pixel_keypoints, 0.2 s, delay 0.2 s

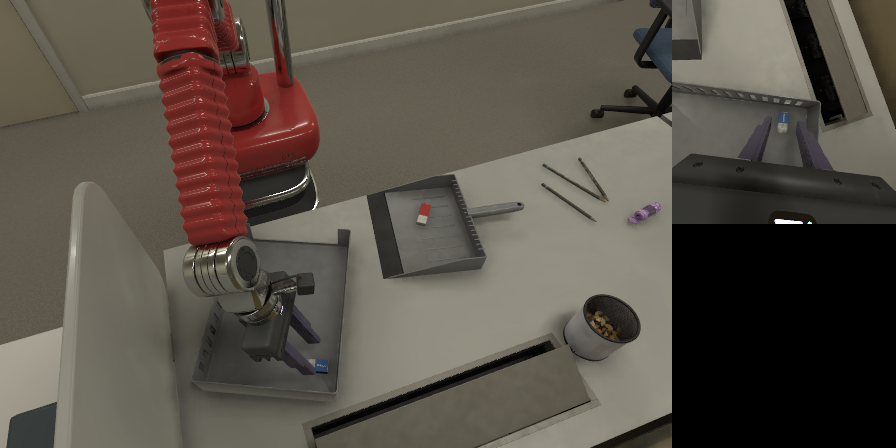R -47 228 739, 38 63 68, -11 76 -64, 46. Camera 791, -2 -61 -79

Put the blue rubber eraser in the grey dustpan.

R447658538479677533475729535
